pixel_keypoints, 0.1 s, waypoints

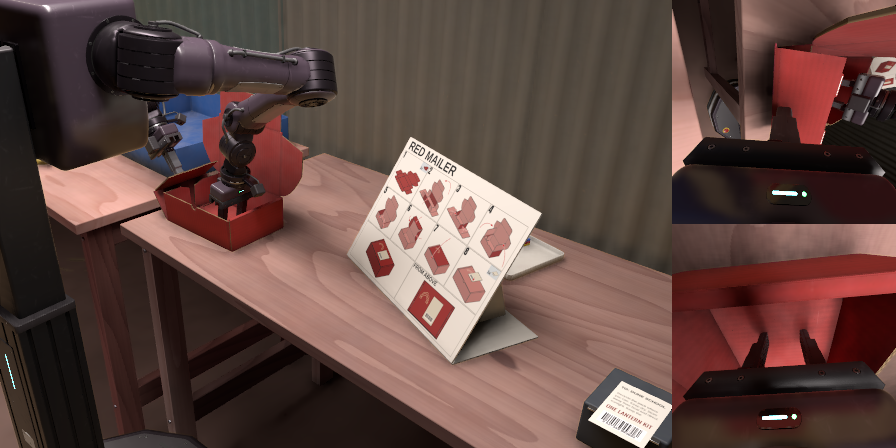R -256 -1 1572, -16 81 56, -66 34 -68, 44. L -403 -127 1659, 46 89 -1, 60 -32 -74, 0. Base. Camera 724, 1 -89 -45

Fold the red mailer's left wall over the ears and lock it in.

R399440502405496502385509503 L328362492351422493346427496 B500499500
